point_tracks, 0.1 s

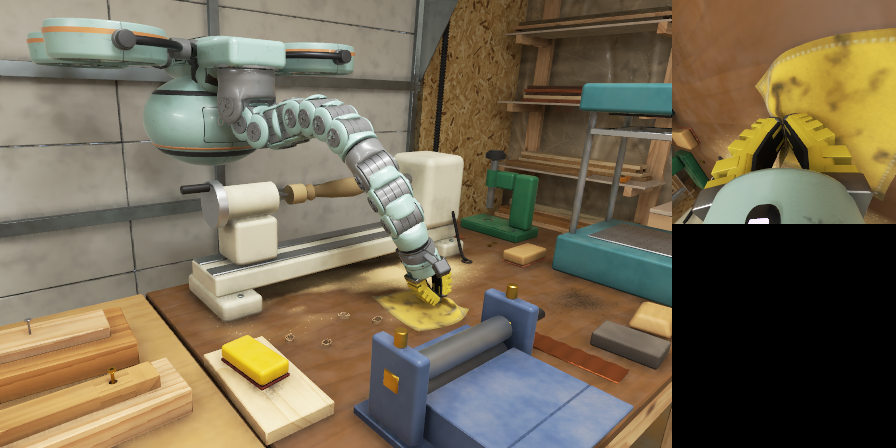R 199 138 905, 42 81 40, -78 55 -30, 1. Camera 405, 3 -96 -28
0: (413.7, 244.4, 0.857)
1: (438.7, 289.2, 0.908)
2: (431.4, 295.4, 0.902)

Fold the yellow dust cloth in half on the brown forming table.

0: (411.5, 240.2, 0.845)
1: (436.0, 285.4, 0.899)
2: (428.3, 291.8, 0.892)
